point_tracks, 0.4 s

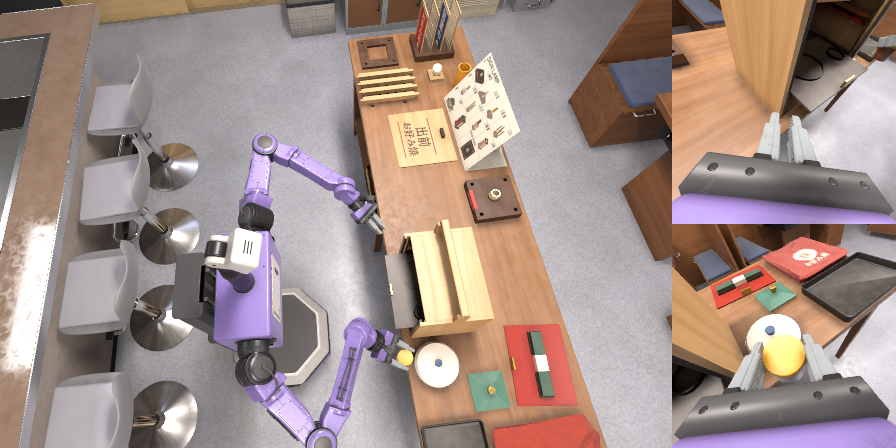R 236 450 1369, 80 50 33, -39 85 -36, 52. L 170 19 1563, 66 71 24, -65 70 -28, 16. Base. Camera 1602, -4 -41 -91
0: (378.2, 342.8, 1.329)
1: (409.0, 347.0, 1.382)
2: (402.0, 367.8, 1.356)
10: (359.0, 205.4, 1.534)
11: (376.5, 231.3, 1.558)
12: (382.2, 224.7, 1.568)
base: (0.000, 0.000, 0.000)

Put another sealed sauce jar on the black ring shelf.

0: (370.7, 312.7, 1.339)
1: (401.0, 314.7, 1.395)
2: (397.8, 332.3, 1.372)
